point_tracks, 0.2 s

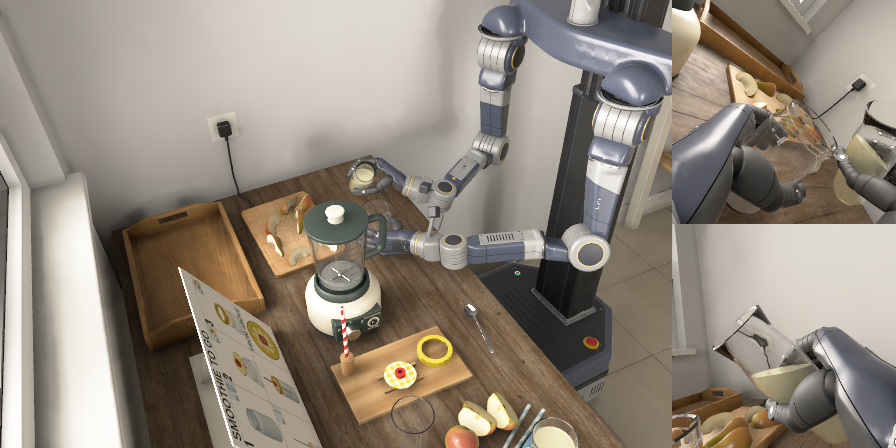R 49 -115 1617, -94 32 11, -32 -95 6, 30, tips 15 22 123, 21 67 124, 3 67 125, -12 73 121, -27 84 110. L 99 -8 1570, -37 -46 81, 92 -29 25, 57, tips 15 -12 124, 20 -85 125, 4 -84 125, -13 -87 122, -27 -94 107. Base. Camera 1067, -7 -77 -64
0: (395.8, 165.1, 1.604)
1: (356.2, 188.8, 1.615)
2: (350.2, 171.1, 1.618)
3: (0.015, 0.022, 0.123)
4: (0.021, 0.067, 0.124)
5: (0.003, 0.067, 0.125)
6: (-0.012, 0.073, 0.121)
7: (-0.027, 0.084, 0.110)
10: (393.7, 242.0, 1.473)
11: (386.5, 215.6, 1.580)
12: (359.6, 224.2, 1.560)
13: (0.015, -0.012, 0.124)
14: (0.020, -0.085, 0.125)
15: (0.004, -0.084, 0.125)
16: (-0.013, -0.087, 0.122)
17: (-0.027, -0.094, 0.107)
base: (0.000, 0.000, 0.000)

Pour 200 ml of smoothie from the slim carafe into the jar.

0: (399.3, 167.6, 1.587)
1: (358.6, 189.1, 1.602)
2: (354.1, 176.5, 1.600)
3: (0.019, 0.058, 0.110)
4: (0.020, 0.047, 0.118)
5: (0.004, 0.054, 0.120)
6: (-0.012, 0.069, 0.120)
7: (-0.027, 0.085, 0.109)
10: (393.6, 242.4, 1.472)
11: (383.8, 216.7, 1.578)
12: (362.0, 223.8, 1.562)
13: (0.015, -0.052, 0.114)
14: (0.021, -0.066, 0.124)
15: (0.004, -0.073, 0.123)
16: (-0.013, -0.080, 0.122)
17: (-0.027, -0.091, 0.108)
